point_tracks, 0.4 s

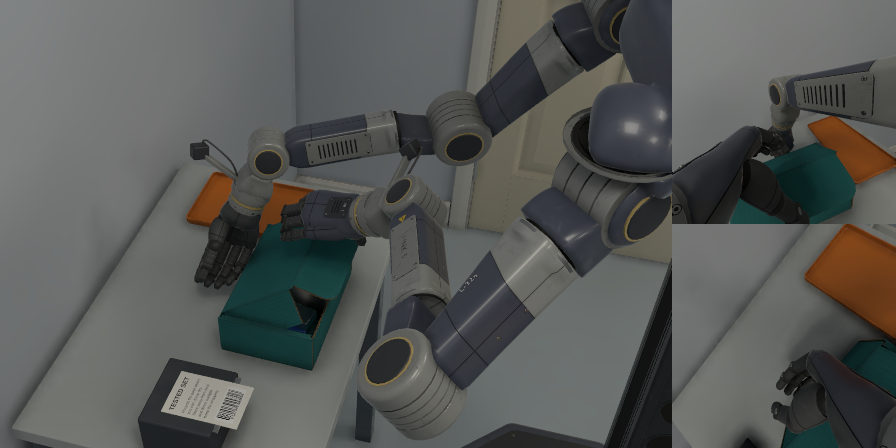R -218 84 1464, -41 89 -18, -12 14 98, 17, tips 15 31 124, 21 62 125, 4 63 125, -13 63 122, -27 65 109. L -14 6 1380, -7 38 92, 95 32 -6, 96, tips 15 9 124, 21 -102 125, 4 -102 125, -13 -102 122, -28 -101 104. Base. Camera 1121, 1 -75 -66
0: (233.7, 209.0, 1.485)
1: (202.0, 273.2, 1.445)
2: (202.5, 275.1, 1.482)
3: (0.015, 0.031, 0.124)
4: (0.021, 0.062, 0.125)
5: (0.004, 0.063, 0.125)
6: (-0.013, 0.063, 0.122)
7: (-0.027, 0.065, 0.109)
10: (331.2, 195.8, 1.269)
11: (361.5, 239.1, 1.377)
12: (290.7, 215.3, 1.383)
13: (0.015, 0.009, 0.124)
14: (0.021, -0.102, 0.125)
15: (0.004, -0.102, 0.125)
16: (-0.013, -0.102, 0.122)
17: (-0.028, -0.101, 0.104)
base: (0.000, 0.000, 0.000)

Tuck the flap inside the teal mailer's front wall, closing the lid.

0: (233.7, 209.0, 1.485)
1: (202.0, 273.2, 1.445)
2: (202.5, 275.2, 1.482)
5: (0.004, 0.062, 0.126)
6: (-0.013, 0.064, 0.121)
7: (-0.028, 0.065, 0.109)
10: (326.0, 197.7, 1.274)
11: (348.0, 238.0, 1.381)
12: (298.6, 221.9, 1.387)
13: (0.015, -0.010, 0.125)
14: (0.021, -0.085, 0.126)
15: (0.004, -0.087, 0.125)
16: (-0.013, -0.085, 0.121)
17: (-0.028, -0.089, 0.109)
